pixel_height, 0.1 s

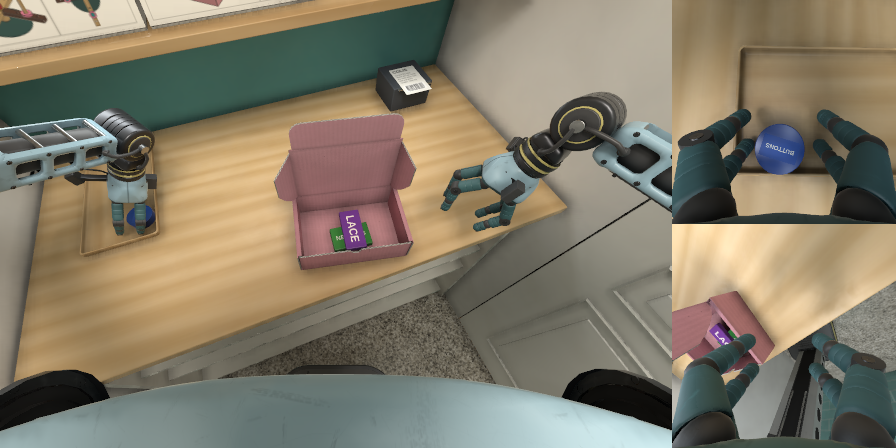R 245 467 306, -37 93 0, 85 34 -39, 58, tips 19 -37 131, 19 37 131, -19 37 131, -19 -37 131. L -460 554 349, -44 88 -17, -36 0 93, 68, tips 19 42 131, 19 -42 131, -19 -42 131, -19 42 131. Base. Head 0 60. Camera 583, 0 86 50, 100 0 0

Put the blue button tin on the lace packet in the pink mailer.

R464208116500500500499t500500500i500500500m500500500r500500500 L129213028500500500476t500488500i500512500m500512500r500488500 B500500500
